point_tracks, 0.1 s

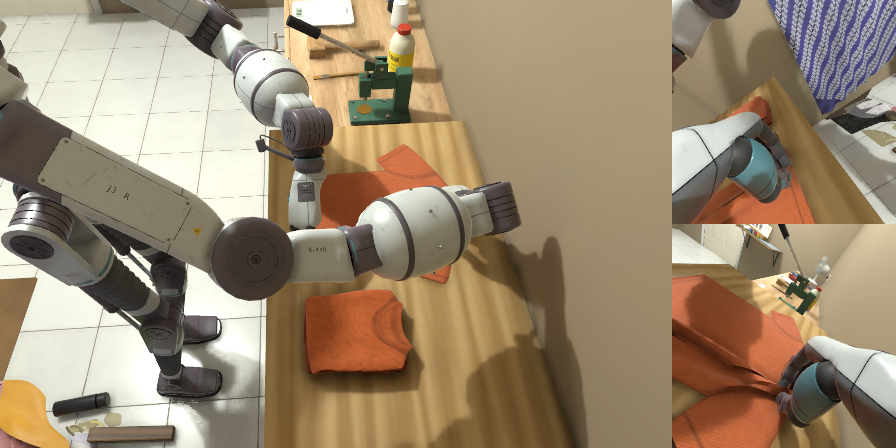R 249 17 1121, 0 61 79, -7 -79 61, 3, tips 23 52 149, 30 74 152, 6 76 152. L -70 34 1107, 1 61 79, -7 -79 61, 2, tips 23 -52 149, 30 -72 152, 6 -76 152. Base. Camera 922, 0 -60 -80
0: (455.1, 195.9, 1.026)
1: (445.9, 234.4, 1.114)
2: (443.9, 226.3, 1.128)
3: (0.023, 0.052, 0.149)
4: (0.030, 0.074, 0.152)
5: (0.006, 0.076, 0.152)
10: (300.3, 204.1, 1.012)
11: (303.6, 234.4, 1.114)
12: (303.9, 242.4, 1.100)
13: (0.023, -0.052, 0.149)
14: (0.030, -0.072, 0.152)
15: (0.006, -0.076, 0.152)
base: (0.000, 0.000, 0.000)

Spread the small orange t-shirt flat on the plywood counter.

0: (455.0, 197.1, 1.029)
1: (446.0, 236.6, 1.115)
2: (443.4, 226.2, 1.133)
3: (0.022, 0.046, 0.151)
4: (0.030, 0.075, 0.154)
5: (0.006, 0.077, 0.154)
10: (300.4, 205.2, 1.014)
11: (303.5, 234.5, 1.118)
12: (303.9, 244.0, 1.102)
13: (0.022, -0.047, 0.151)
14: (0.030, -0.072, 0.153)
15: (0.006, -0.076, 0.153)
